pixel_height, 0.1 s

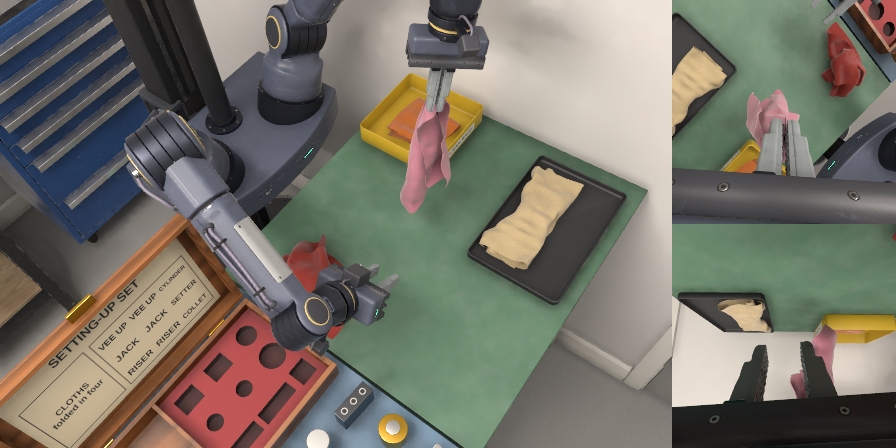R -16 922 500, 52 58 62, -80 9 59, 30. L 84 704 689, -16 97 -20, -99 -16 -2, 3. Camera 1091, -9 83 55, 99 10 0

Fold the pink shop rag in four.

R386268164515503491500 L434101387498511498497
